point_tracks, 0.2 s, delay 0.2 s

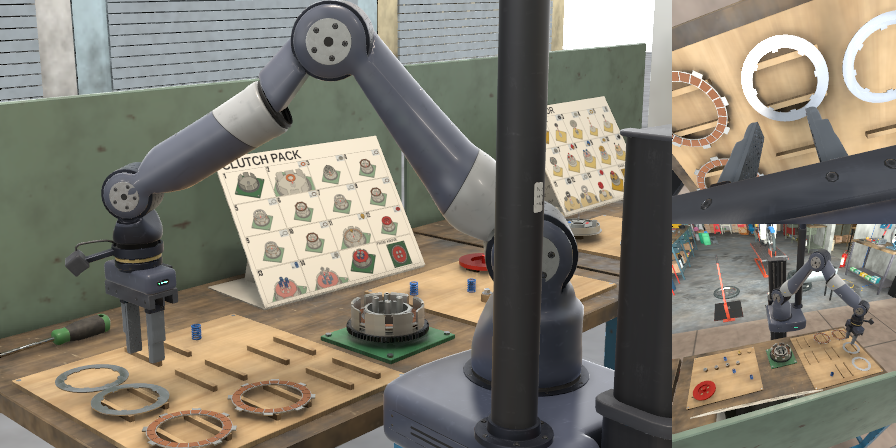R -266 173 1336, 3 97 23, -70 -15 70, 46. Base. Camera 1422, -2 -97 -23
0: (138.0, 264.3, 1.309)
1: (157.6, 352.9, 1.313)
2: (131.4, 341.7, 1.359)
base: (0.000, 0.000, 0.000)

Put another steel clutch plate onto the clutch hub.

0: (122.2, 286.1, 1.300)
1: (141.3, 375.2, 1.305)
2: (115.5, 362.8, 1.351)
